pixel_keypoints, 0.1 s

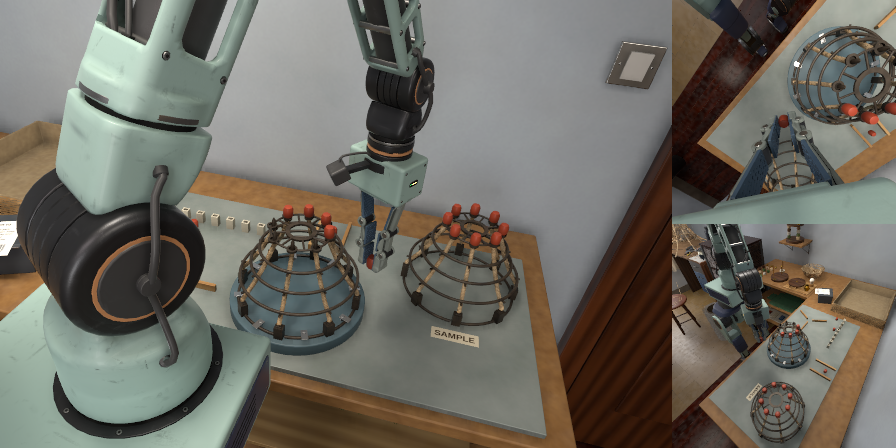R 60 49 754, -7 82 57, -72 -44 54, 17. Base. Camera 686, 8 -82 -57

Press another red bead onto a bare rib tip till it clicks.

R516409507513512513504504501 B500500500
